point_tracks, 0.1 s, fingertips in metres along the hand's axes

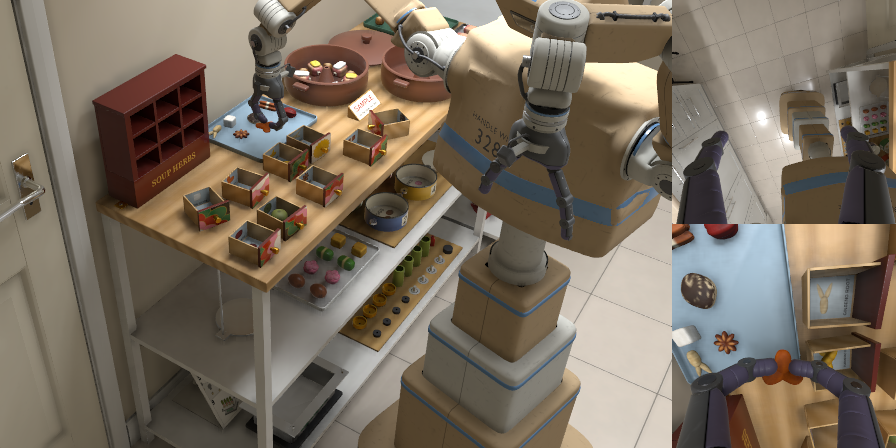R -165 -239 2033, -4 78 63, 72 46 -52, 11, tips 0 -15 130, 0 12 131. L 281 -24 1235, -3 78 62, -69 -47 55, 126, tips 0 75 146, 0 -74 147. Base. Camera 1158, 4 -78 -62
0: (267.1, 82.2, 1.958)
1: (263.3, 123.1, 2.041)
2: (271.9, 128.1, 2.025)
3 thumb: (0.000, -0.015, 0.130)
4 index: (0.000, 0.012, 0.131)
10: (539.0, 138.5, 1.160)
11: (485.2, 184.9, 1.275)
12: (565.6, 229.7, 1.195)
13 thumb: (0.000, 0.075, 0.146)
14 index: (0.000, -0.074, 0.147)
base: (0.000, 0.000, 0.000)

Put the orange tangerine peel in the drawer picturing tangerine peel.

0: (259.6, 94.1, 1.913)
1: (257.4, 136.7, 1.992)
2: (263.6, 139.7, 1.983)
3 thumb: (0.000, -0.010, 0.127)
4 index: (0.000, 0.005, 0.127)
10: (539.5, 138.4, 1.160)
11: (485.5, 184.8, 1.275)
12: (565.8, 229.7, 1.195)
